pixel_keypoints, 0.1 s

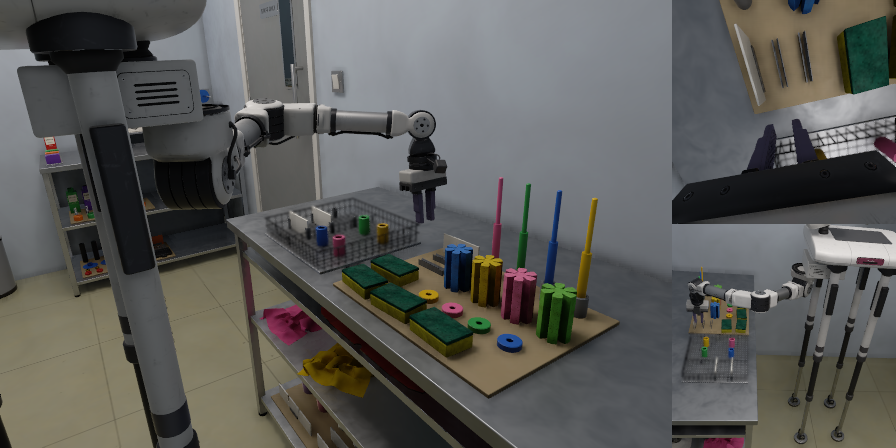R 219 -18 1124, 10 96 25, -85 21 -48, 24. Base. Camera 471, -5 -94 -33

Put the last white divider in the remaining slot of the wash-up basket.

R606420468615491469602496469
